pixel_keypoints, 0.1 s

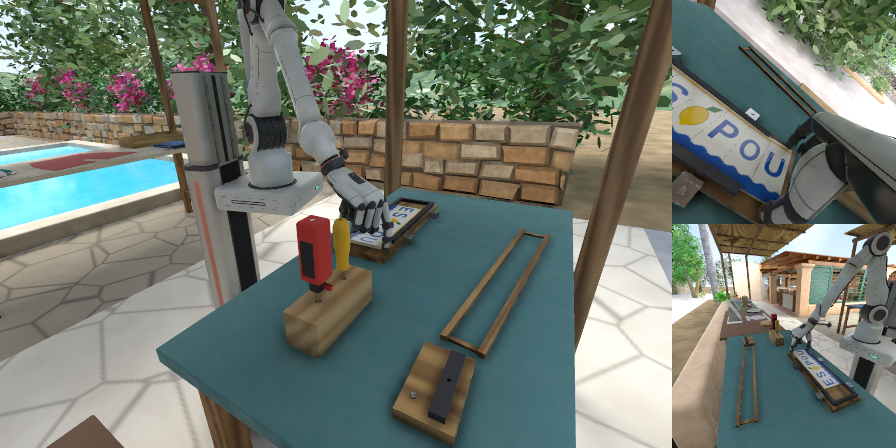R 74 39 865, 1 94 34, 84 18 -52, 71, tips 21 4 177, 21 128 178, 9 64 89, -15 61 80, -31 59 72. Base. Camera 419, -4 -92 -39

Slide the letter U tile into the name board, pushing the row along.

R530455510516516505541524515t503533499i502467499m500500500r500500500l501500500 B500500500
